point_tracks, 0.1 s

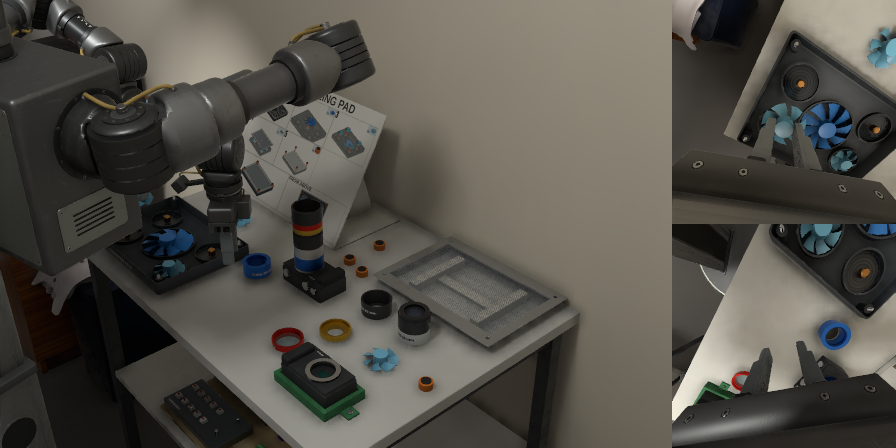R -197 51 1551, 3 86 50, 3 -50 86, 35. L -427 -69 1794, 3 86 51, 83 26 -49, 24. Base. Camera 929, -3 -87 -50
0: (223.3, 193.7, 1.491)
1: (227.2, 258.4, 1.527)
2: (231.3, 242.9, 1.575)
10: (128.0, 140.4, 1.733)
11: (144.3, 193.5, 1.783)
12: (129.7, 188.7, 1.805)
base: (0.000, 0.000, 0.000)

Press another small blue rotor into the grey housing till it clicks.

0: (223.3, 193.7, 1.491)
1: (227.2, 258.4, 1.528)
2: (231.4, 242.8, 1.575)
10: (112.2, 155.9, 1.721)
11: (124.6, 207.7, 1.777)
12: (117.9, 205.4, 1.787)
